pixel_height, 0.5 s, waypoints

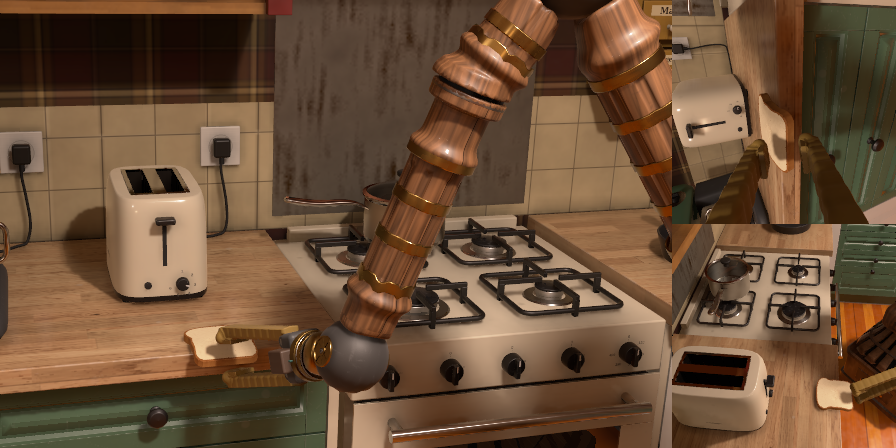R -132 675 1497, -54 36 76, 20 93 -30, 40. Camera 692, 1 29 96, 100 -3 0

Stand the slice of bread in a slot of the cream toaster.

R228355005501497501500
